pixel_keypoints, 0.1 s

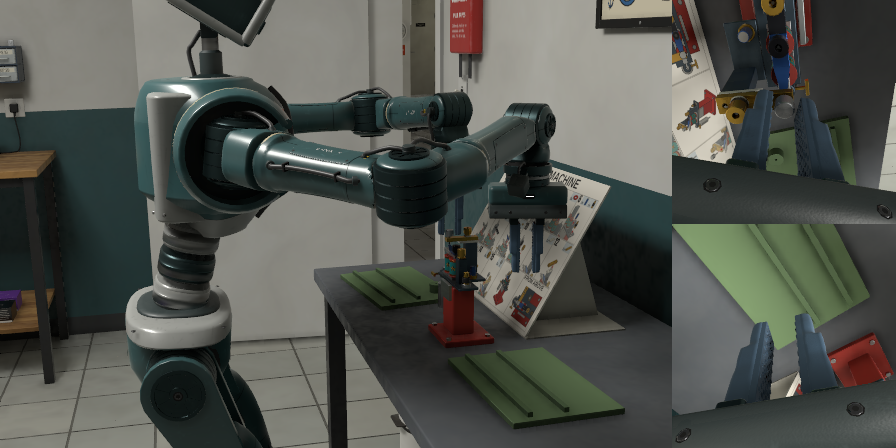R 285 59 1268, 3 98 20, -99 0 14, 18. L 203 6 1510, 2 98 21, -99 -1 15, 18. Base. Camera 1379, -3 -98 -22

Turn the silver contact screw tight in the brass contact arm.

R689440500 L612404500601503499623504501
